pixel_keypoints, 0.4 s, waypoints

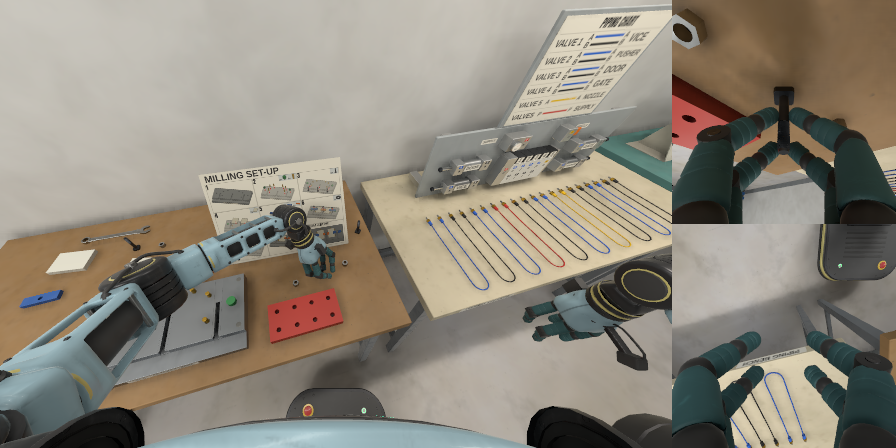R 450 220 476, 0 64 77, -100 0 0, 40, tips 19 -28 131, 19 28 131, -19 28 131, -19 -28 131. L -32 146 695, 39 73 56, 44 -69 58, 8, tips 19 12 131, 19 -12 131, -19 -11 131, -19 11 131. Base. Head 0 50. Camera 668, 0 -64 -76

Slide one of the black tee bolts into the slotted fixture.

R759622500724652500693652500t500500500i500500500m500500500r500500500 L471530499490565496488572503t500490496i500511495m500510495r500490495
